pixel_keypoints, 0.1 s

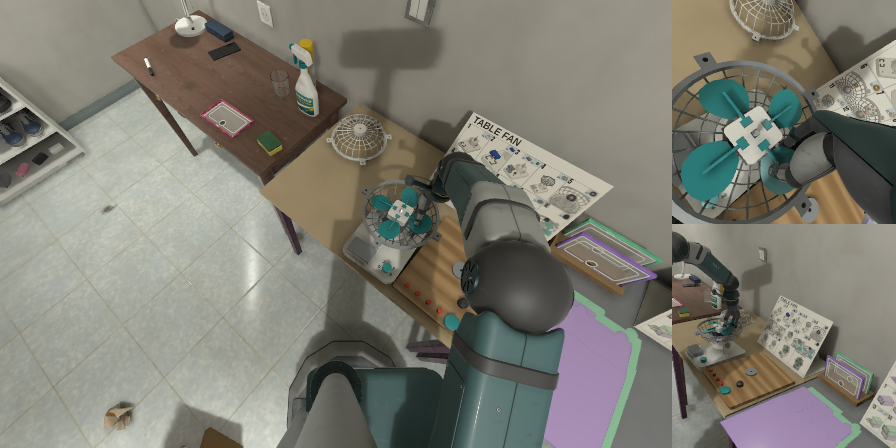R 240 -14 801, -23 80 56, 33 -48 81, 5, tips 15 34 124, 21 56 124, 4 51 125. Base. Head 90 65. Camera 884, 0 -42 -91

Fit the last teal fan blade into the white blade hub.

R596439504579495508580491499t500510497i500497500m500493496 B500500500
